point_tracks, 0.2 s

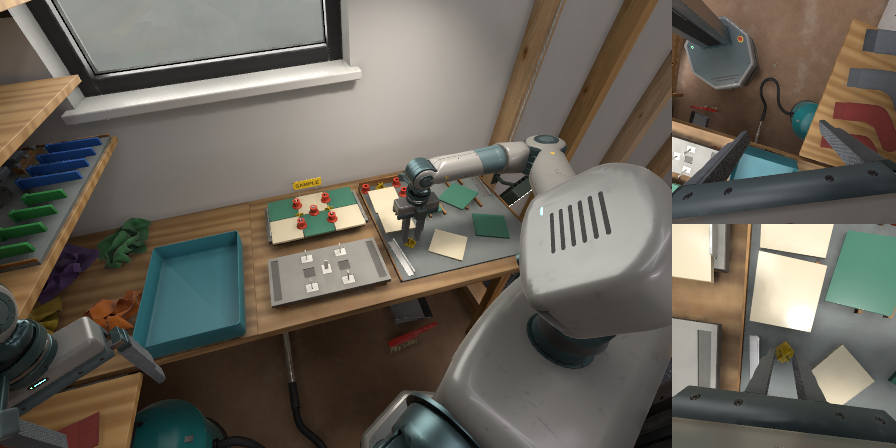R 250 45 1035, 6 71 70, 97 -20 12, 32. L -339 274 467, 6 71 70, -76 49 -43, 128. Base. Camera 817, -6 -71 -70
0: (414.1, 209.8, 0.951)
1: (402.5, 238.0, 1.032)
2: (417.3, 234.7, 1.038)
10: (53.8, 376.0, 0.383)
11: (53.3, 444.3, 0.435)
12: (158.8, 370.5, 0.499)
base: (0.000, 0.000, 0.000)

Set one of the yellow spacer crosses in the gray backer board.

0: (413.7, 213.3, 0.960)
1: (402.2, 240.9, 1.042)
2: (416.9, 237.7, 1.048)
10: (53.8, 376.0, 0.383)
11: (53.4, 444.3, 0.435)
12: (158.8, 370.5, 0.499)
